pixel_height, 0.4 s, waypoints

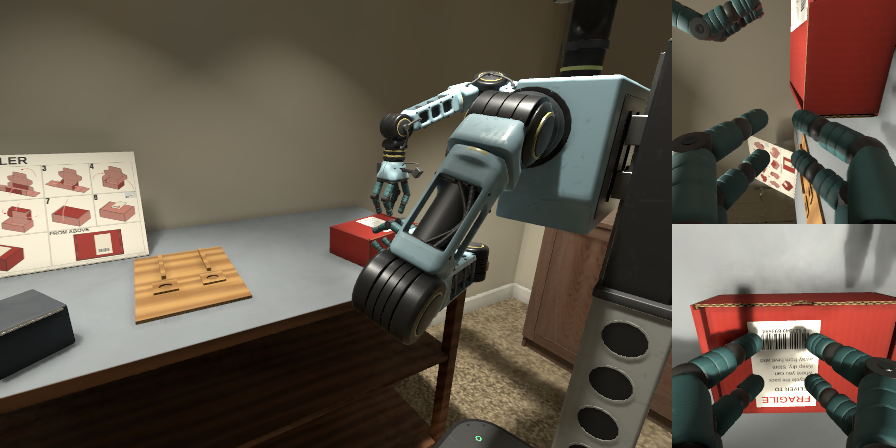R 157 253 941, 0 100 0, -73 0 -68, 32, tips 19 -24 131, 19 24 131, -19 25 131, -19 -24 131. L 119 284 792, -68 5 73, 3 100 -4, 17, tips 19 14 131, 19 -20 131, -19 -19 131, -19 14 131. Base. Camera 385, 1 30 95, 100 -2 0

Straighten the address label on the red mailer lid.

R395196164500500500537t500476500i500524500m500524500r500476500 L378232116501488500534t500526501i500480500m500480500r500526500 B500500500
